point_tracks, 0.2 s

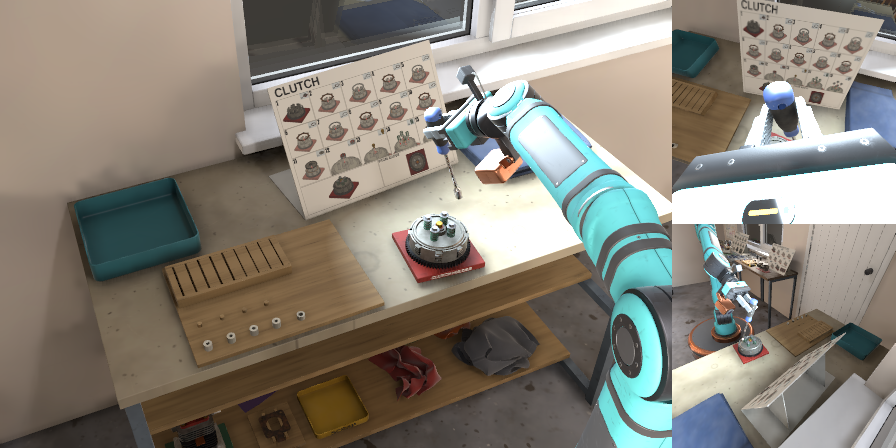R 194 -187 1460, -50 -1 87, 66 -66 37, 33. Camera 1103, -2 -76 -65
0: (477.7, 118.3, 1.356)
1: (427.9, 133.7, 1.450)
2: (444.6, 116.9, 1.470)

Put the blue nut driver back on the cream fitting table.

0: (480.3, 114.5, 1.381)
1: (438.6, 135.7, 1.481)
2: (442.5, 127.8, 1.489)
